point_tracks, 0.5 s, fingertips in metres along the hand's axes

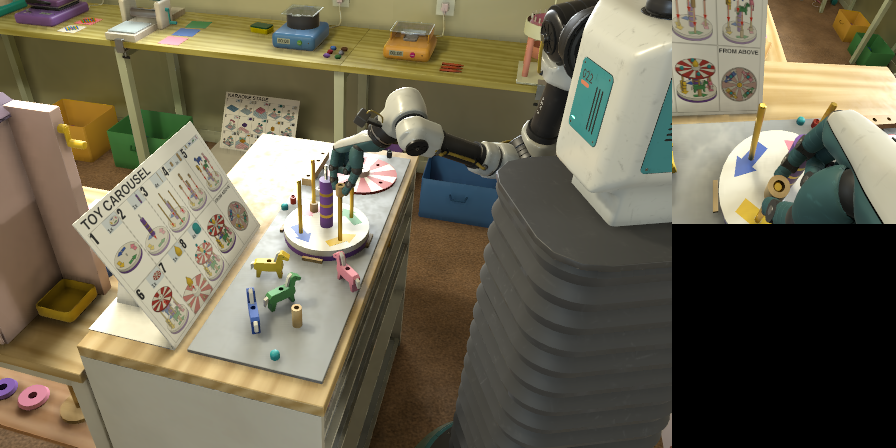R 10 -82 1273, -24 92 31, -68 -38 62, 7, tips 16 30 125, 16 60 125, 6 44 69, -10 41 62, -21 40 56. Base. Camera 1652, 0 -81 -58
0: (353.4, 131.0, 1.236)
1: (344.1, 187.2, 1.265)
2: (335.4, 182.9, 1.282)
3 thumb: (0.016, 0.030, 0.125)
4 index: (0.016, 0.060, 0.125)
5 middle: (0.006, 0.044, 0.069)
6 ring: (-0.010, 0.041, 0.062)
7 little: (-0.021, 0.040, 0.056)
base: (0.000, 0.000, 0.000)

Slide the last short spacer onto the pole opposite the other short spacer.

0: (353.0, 165.0, 1.282)
1: (342.9, 218.0, 1.313)
2: (336.7, 214.6, 1.326)
3 thumb: (0.016, 0.034, 0.124)
4 index: (0.016, 0.057, 0.124)
6 ring: (-0.010, 0.041, 0.061)
